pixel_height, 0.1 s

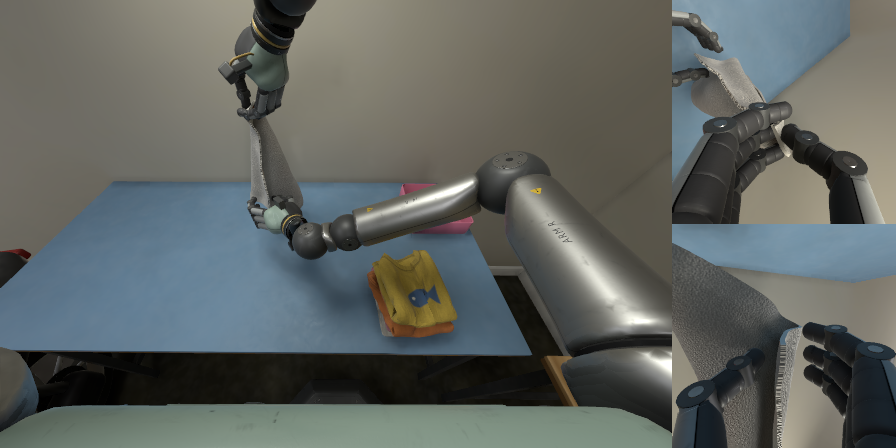R -192 432 453, -61 26 75, -78 0 -63, 35, tips 0 -27 145, 23 26 147, 0 26 146, -23 26 147. L -180 188 491, -53 78 32, -68 -62 39, 0, tips 0 6 143, 23 -3 144, 0 -12 148, -23 -5 144. Base. Head 0 49. Camera 600, 0 75 66, 100 0 0

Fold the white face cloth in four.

R266203167500500500491t500505500i500495500m500495500r500495500 L248104412500500500499t500491495i500499500m500512496r500501500 B500500500 E501500
